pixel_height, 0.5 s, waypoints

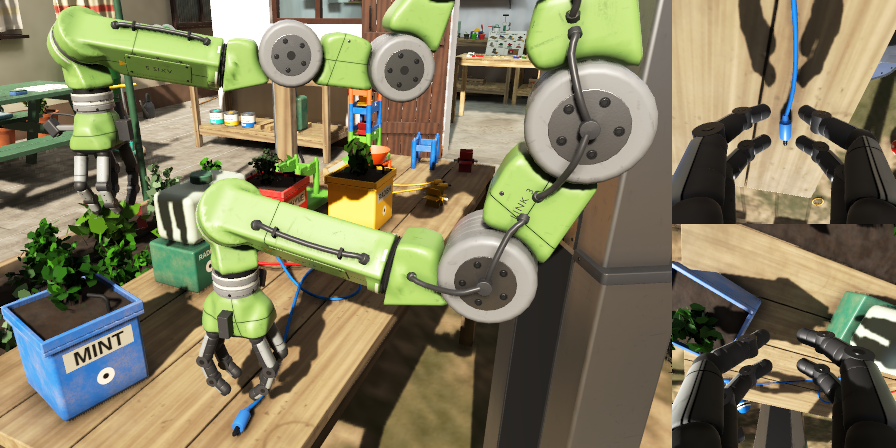R -371 296 816, 2 100 0, 12 0 99, 26, tips 18 -21 147, 18 21 146, -18 22 147, -18 -21 147. L -131 485 596, 0 100 1, 97 0 -23, 27, tips 18 22 147, 18 -22 146, -18 -22 146, -18 21 146. Base. Camera 542, 0 38 92, 100 1 0

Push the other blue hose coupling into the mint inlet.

R112200246500500500501t500500500i500500500m500500500r500500500 L247402016500500499490t500495500i500505500m500505500r500496500 B500500500
